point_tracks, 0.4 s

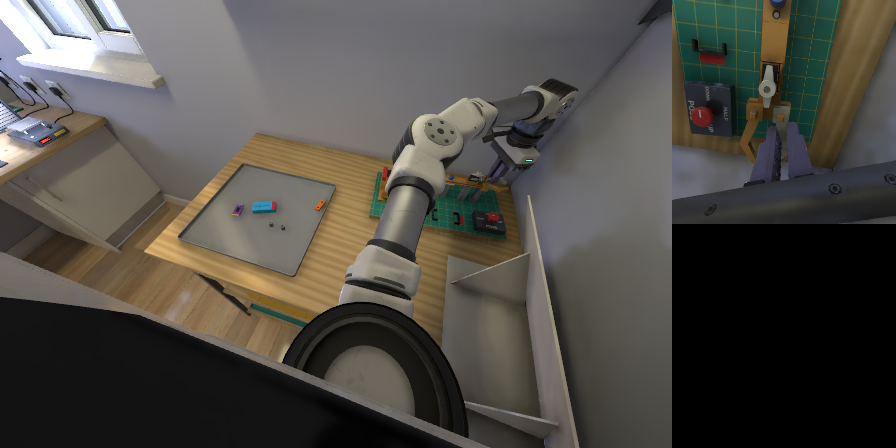R 468 -139 668, 1 59 81, -10 -81 58, 9. Base. Head 18 54. Camera 571, 0 -59 -81
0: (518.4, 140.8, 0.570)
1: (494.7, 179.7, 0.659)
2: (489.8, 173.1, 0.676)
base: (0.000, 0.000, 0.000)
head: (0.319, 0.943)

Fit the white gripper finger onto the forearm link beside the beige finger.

0: (517.2, 142.6, 0.575)
1: (492.8, 180.0, 0.666)
2: (489.4, 175.4, 0.678)
